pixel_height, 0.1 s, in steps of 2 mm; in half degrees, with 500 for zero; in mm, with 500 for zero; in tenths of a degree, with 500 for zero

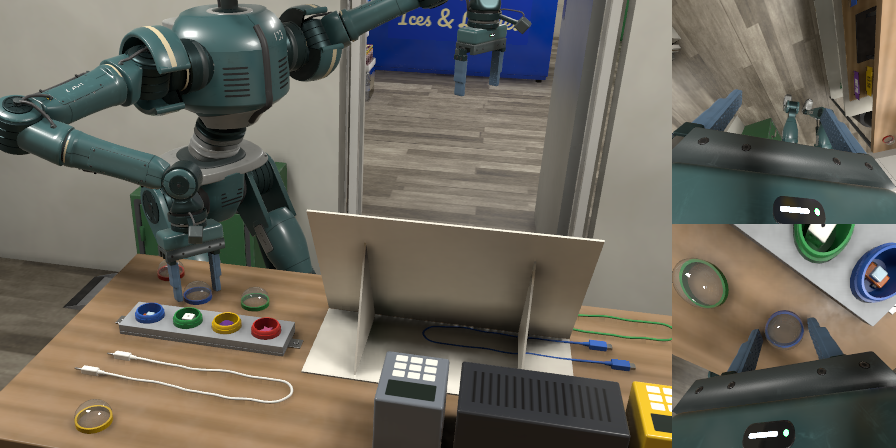R -251 694 1159, 7 99 -13, -84 -1 -54, 64. L 302 397 1506, 0 100 0, -73 0 -69, 110. Base. Camera 1492, 0 43 90, 100 -1 0

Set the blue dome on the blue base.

R196288399500500500498 B500500500
